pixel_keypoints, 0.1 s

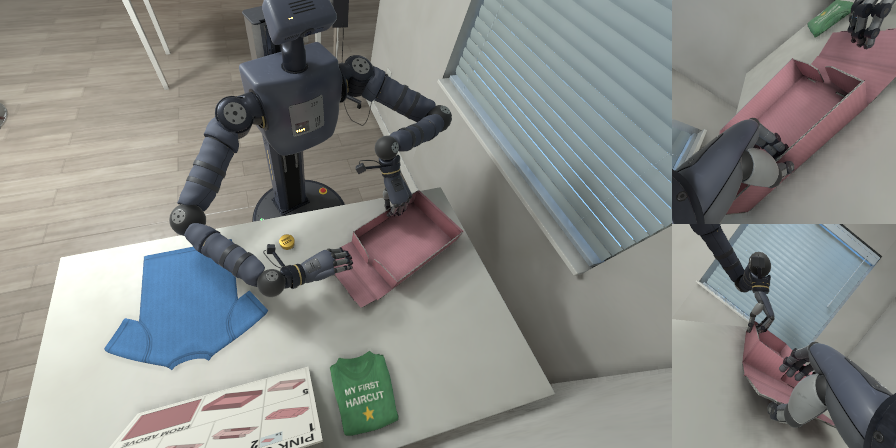R 5 117 934, 55 19 82, 72 -60 -34, 47, tips 15 16 124, 21 78 125, 4 78 125, -12 79 122, -27 81 109. L 183 -42 1045, -4 55 84, -46 -75 47, 0, tips 16 -41 124, 21 -53 125, 4 -51 125, -13 -49 121, -27 -49 109. Base. Camera 1677, 5 -53 -85

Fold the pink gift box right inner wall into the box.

R478549497494563496508547499t500501500i500500500m500499500r500500500l500500500 L559449506551479506554485506t500472486i498518491m501510495r500502499l500500500 B500500500
